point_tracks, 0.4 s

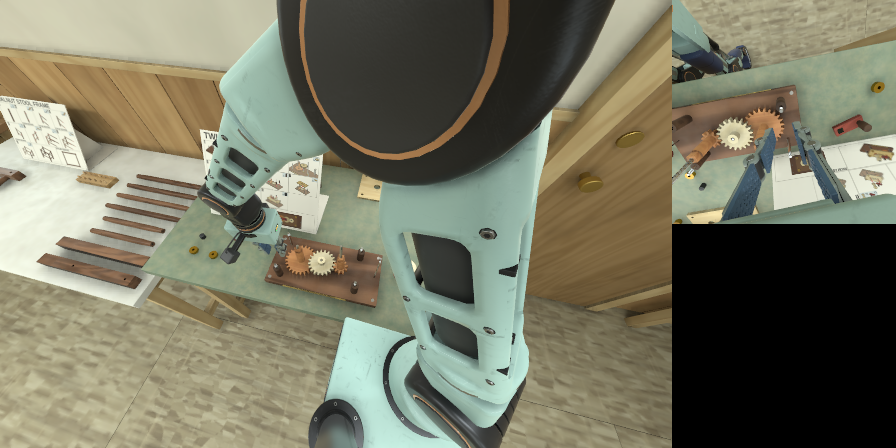R -170 69 616, 2 44 90, -99 -13 8, 32. Base. Camera 692, 0 -57 -82
0: (259.0, 230.0, 0.509)
1: (282.2, 249.4, 0.614)
2: (264.0, 246.9, 0.619)
base: (0.000, 0.000, 0.000)

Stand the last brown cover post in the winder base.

0: (264.7, 187.9, 0.484)
1: (289.2, 213.0, 0.594)
2: (264.9, 214.4, 0.591)
